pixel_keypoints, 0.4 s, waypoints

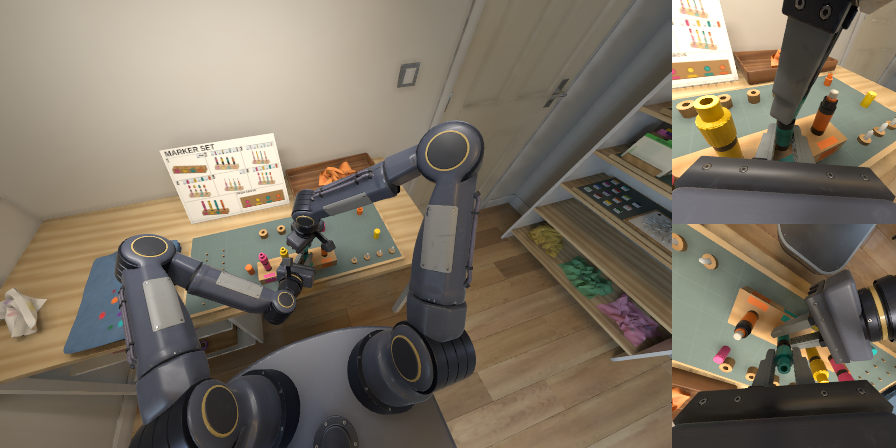R -101 75 724, -15 51 85, -61 63 -48, 23. L -103 109 772, 19 -48 86, 98 16 -13, 21. Base. Camera 757, 0 -61 -79

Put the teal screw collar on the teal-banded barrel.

R464501514470527502463538509 L457581499474547500466545498 B500500500
